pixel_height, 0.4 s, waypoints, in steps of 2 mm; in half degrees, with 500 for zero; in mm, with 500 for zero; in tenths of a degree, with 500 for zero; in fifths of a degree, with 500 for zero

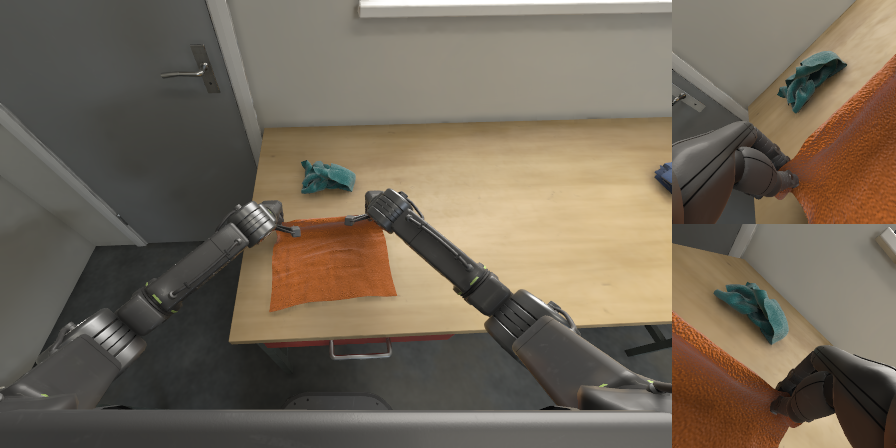R 91 601 454, 0 99 10, -2 -10 99, 0, tips 12 33 105, 18 42 106, 3 41 105, -11 38 103, -23 40 92. L -149 602 423, 0 100 10, 2 10 -99, 0, tips 14 -34 105, 18 -44 106, 4 -41 106, -11 -38 103, -24 -40 91. Base. Head 0 54. Camera 1449, 0 81 58, 100 0 0

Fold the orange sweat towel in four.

R369215427503499500500t506537477i498479489m501490495r500500500l500501500 L278224426502498500500t505462477i498522489m501512493r500500500l500500500 B500500500
